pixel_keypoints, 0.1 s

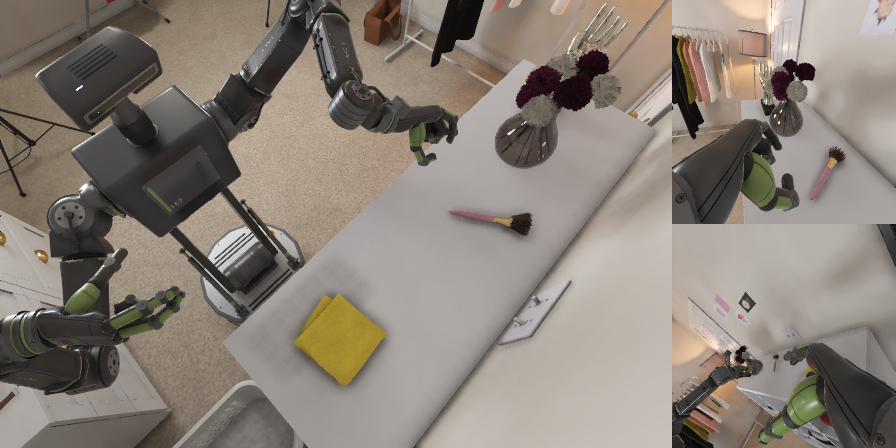R -279 75 507, 56 -67 49, 83 46 -31, 96, tips 15 -12 123, 23 106 124, 6 106 125, -10 40 66, -21 39 60. L 217 -144 698, 57 68 46, -70 70 -17, 23, tips 16 -21 106, 17 -73 107, 6 -44 73, -10 -40 65, -21 -39 59. Camera 723, -3 -43 -90

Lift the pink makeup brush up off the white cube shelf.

R234677500285546500337606500t500500500i500500500m500500500r500500500l500500500 L598352509611435522624412527t500501500i500499500m500500502r500500501l500500500
